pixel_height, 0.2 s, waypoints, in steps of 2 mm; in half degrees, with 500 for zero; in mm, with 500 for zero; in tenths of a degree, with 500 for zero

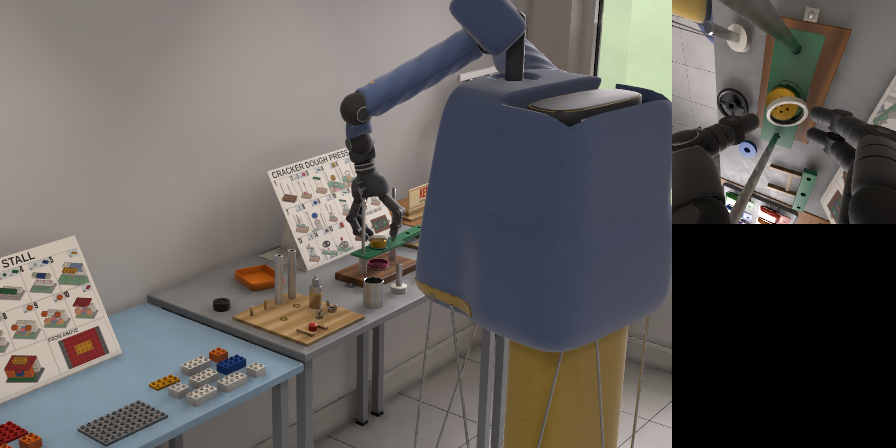R 124 963 2786, 22 97 -8, -83 23 51, 62, tips 0 -43 169, 15 42 171, -15 41 171. Base. Camera 1815, 0 32 95, 100 0 0

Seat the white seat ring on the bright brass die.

R379236421500500500501t500500500i500500500m500500500 B500500500
